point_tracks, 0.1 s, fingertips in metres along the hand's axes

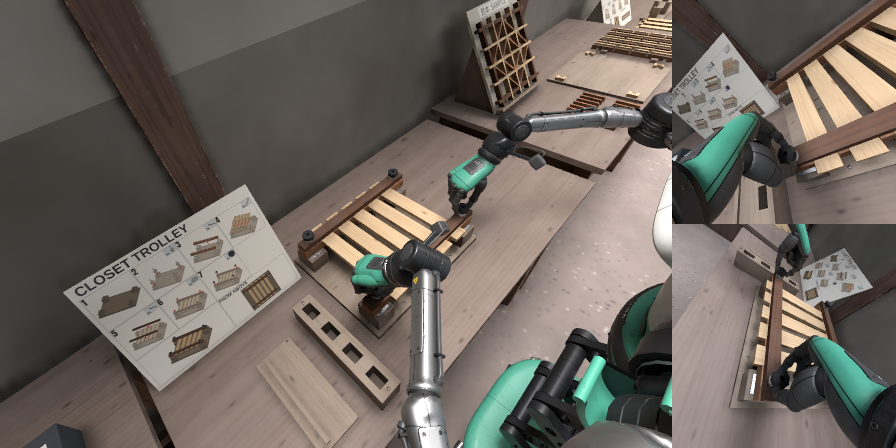R 336 -45 847, 11 67 73, -92 34 -18, 13, tips 14 27 124, 16 66 125, 6 44 69, -10 40 62, -21 40 55. L 90 142 709, 11 68 72, 78 39 -49, 12, tips 17 -28 124, 15 -67 125, 6 -43 70, -10 -40 62, -21 -39 56. Base. Camera 758, -10 -67 -73
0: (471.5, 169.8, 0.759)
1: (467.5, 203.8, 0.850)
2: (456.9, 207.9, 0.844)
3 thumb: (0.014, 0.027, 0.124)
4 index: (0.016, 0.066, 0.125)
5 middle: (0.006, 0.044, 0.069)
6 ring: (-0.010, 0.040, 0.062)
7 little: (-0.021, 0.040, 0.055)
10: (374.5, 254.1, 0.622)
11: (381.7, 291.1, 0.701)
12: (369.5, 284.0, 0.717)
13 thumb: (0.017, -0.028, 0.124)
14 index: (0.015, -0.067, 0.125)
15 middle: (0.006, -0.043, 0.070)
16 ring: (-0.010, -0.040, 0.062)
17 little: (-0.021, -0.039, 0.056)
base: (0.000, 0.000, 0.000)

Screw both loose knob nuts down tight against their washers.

0: (472.0, 169.6, 0.759)
1: (466.3, 205.7, 0.845)
2: (458.5, 206.1, 0.847)
3 thumb: (0.018, 0.048, 0.118)
4 index: (0.019, 0.046, 0.119)
5 middle: (0.006, 0.044, 0.067)
6 ring: (-0.010, 0.040, 0.059)
10: (374.5, 254.2, 0.622)
11: (377.9, 290.6, 0.702)
12: (373.0, 283.9, 0.715)
13 thumb: (0.016, -0.047, 0.118)
14 index: (0.018, -0.048, 0.119)
15 middle: (0.006, -0.043, 0.067)
16 ring: (-0.010, -0.040, 0.059)
17 little: (-0.021, -0.039, 0.055)
